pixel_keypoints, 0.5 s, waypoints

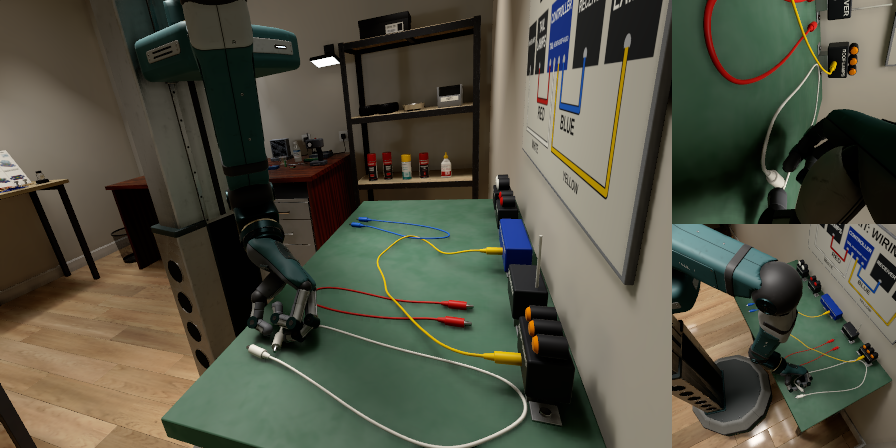R -82 157 459, -23 92 -30, 87 6 -49, 11, tips 17 29 107, 17 66 108, 6 44 74. Base. Camera 298, -12 -94 -33

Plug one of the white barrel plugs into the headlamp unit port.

R460557494433683504444688515t501510495i502490495m500500497 B500500500
